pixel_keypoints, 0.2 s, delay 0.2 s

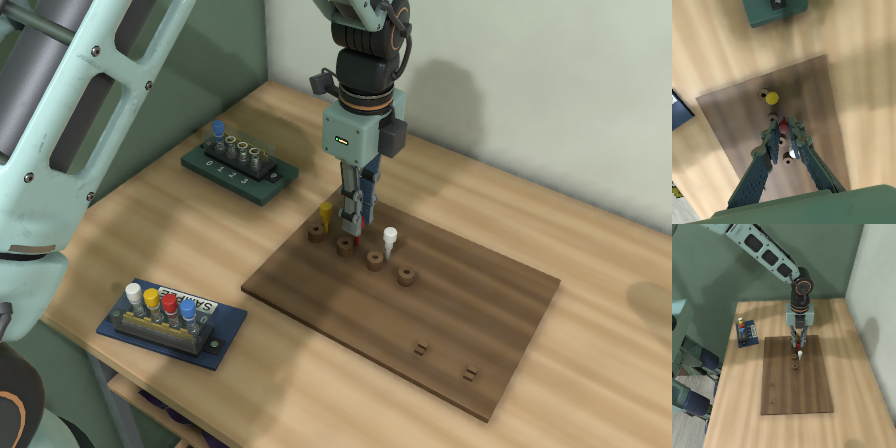R 30 -12 891, -2 73 69, 57 -55 61, 17. Base. Camera 676, 3 -72 -69

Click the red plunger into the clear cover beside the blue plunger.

R526368492518482498525470487 B500500500
